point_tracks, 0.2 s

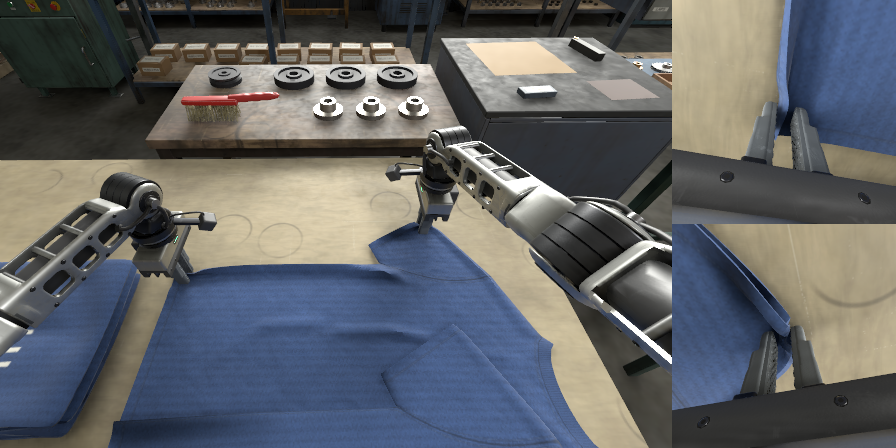R 193 2 707, -1 66 75, 1 -75 66, 15. L -298 97 624, 0 66 75, 0 75 -66, 16. Base. Head 0 49. Camera 1346, 0 -66 -75
0: (434.8, 183.3, 0.617)
1: (423.1, 229.9, 0.695)
2: (420.5, 218.2, 0.718)
10: (157.3, 233.4, 0.533)
11: (180.3, 280.1, 0.612)
12: (186.1, 264.6, 0.635)
base: (0.000, 0.000, 0.000)
head: (0.000, 0.850)

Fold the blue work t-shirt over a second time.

0: (434.8, 183.9, 0.619)
1: (423.2, 230.3, 0.697)
2: (420.6, 218.7, 0.720)
10: (158.0, 233.9, 0.535)
11: (180.8, 280.2, 0.614)
12: (186.5, 265.1, 0.637)
